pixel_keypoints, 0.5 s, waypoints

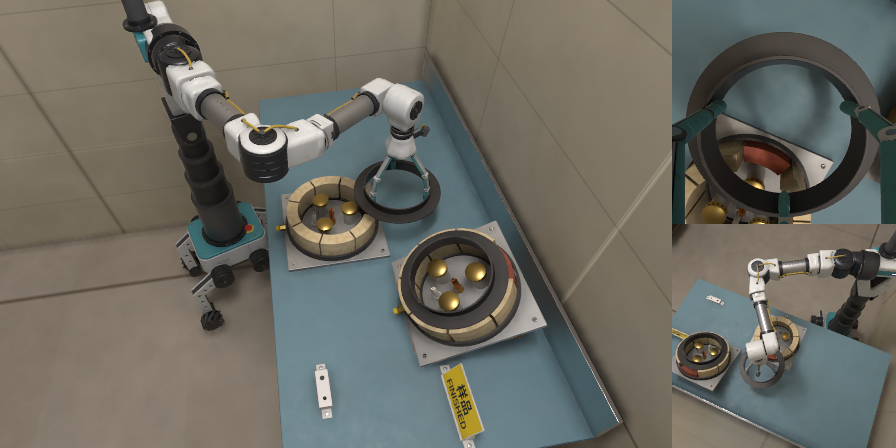R 179 -107 1294, 5 62 78, 6 78 -62, 160, tips 0 -88 201, 74 43 201, -74 43 202. Base. Camera 1086, -4 -62 -78

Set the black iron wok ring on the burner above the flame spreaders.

R527405492524414496530488489t500464484i548530470m452529470 B500500500
